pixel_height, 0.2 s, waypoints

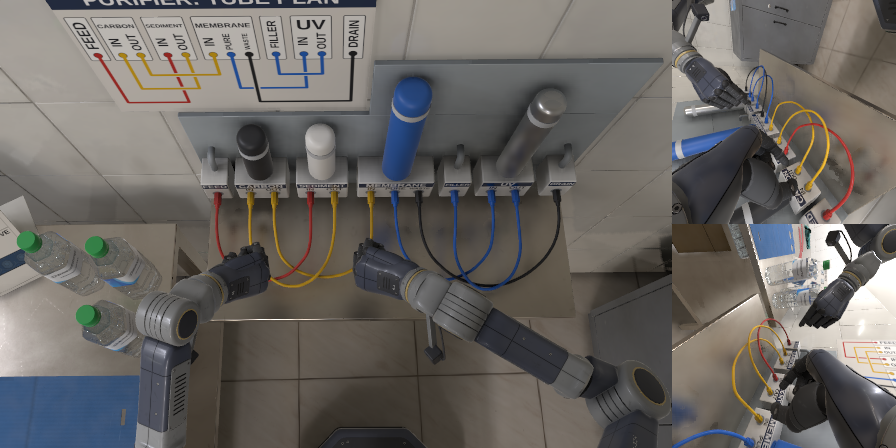R 68 1017 284, 0 75 67, -100 -1 1, 10, tips 15 29 124, 15 65 126, 6 43 74, -10 40 66, -22 39 59. L -164 1016 281, -17 69 70, -97 -22 -2, 11, tips 16 -28 124, 15 -65 126, 6 -44 74, -10 -40 66, -22 -40 59. Base. Camera 1212, 0 95 32, 100 0 0

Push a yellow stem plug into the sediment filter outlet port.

R376259197499500499499t500500500i500501499m500500500r500500500l500500500 L243260197499500500501t500501500i500501500m500500501r500500500l501501501
